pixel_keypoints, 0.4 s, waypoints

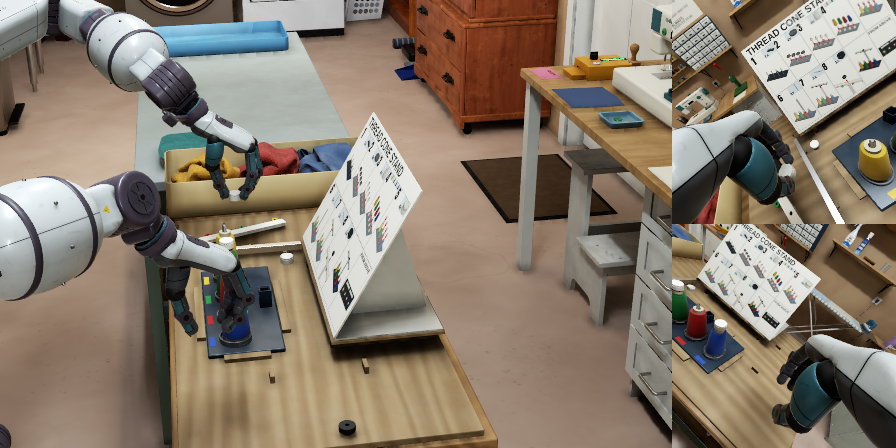R -196 148 1605, 1 91 41, 93 -16 33, 33, tips 21 31 153, 33 84 154, 9 85 154. L -207 -72 2158, 3 91 41, -99 7 -9, 17, tips 21 -36 154, 34 -75 155, 9 -73 155. Base. Camera 971, -2 -91 -41

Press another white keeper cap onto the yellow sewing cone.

R367537500358647500388638499t500500500i500500500m500500500 L388372455386458456398456455t501484496i498508498m499508497 B500500500
